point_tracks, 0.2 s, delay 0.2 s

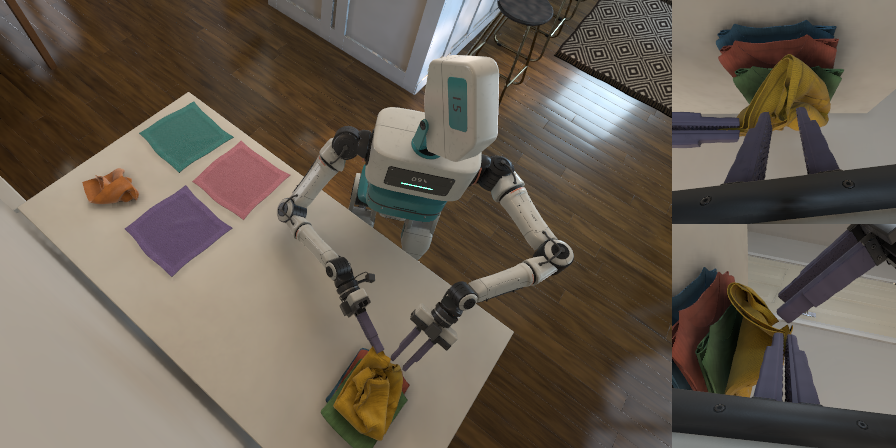R 120 354 1163, 44 85 -30, 17 -40 -90, 4. L 184 389 1157, -61 76 23, 76 64 -11, 32. Base. Camera 2128, 9 -47 -88
0: (358.0, 308.9, 1.198)
1: (376.1, 347.7, 1.173)
2: (378.3, 346.6, 1.152)
10: (427.6, 330.6, 1.129)
11: (406.7, 366.2, 1.154)
12: (392.6, 353.8, 1.160)
base: (0.000, 0.000, 0.000)

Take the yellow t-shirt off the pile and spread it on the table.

0: (358.0, 308.9, 1.198)
1: (376.3, 347.6, 1.172)
2: (378.2, 346.6, 1.153)
10: (424.2, 333.4, 1.135)
11: (403.9, 369.4, 1.159)
12: (388.9, 356.1, 1.165)
